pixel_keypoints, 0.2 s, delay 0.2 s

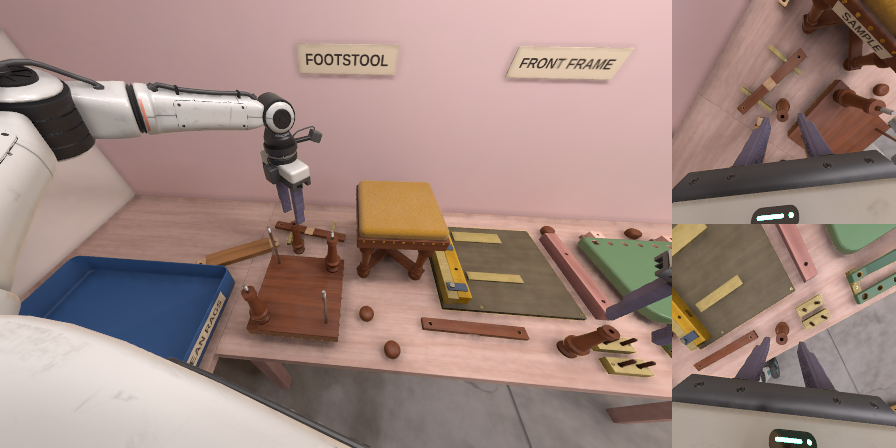R 544 180 404, 0 69 72, 72 50 -48, 51. L -116 -30 611, 0 70 72, 67 53 -52, 51. Base. Camera 1313, 0 -70 -72

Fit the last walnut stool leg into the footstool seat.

R856603545 L449432520463496518449477517 B500500500
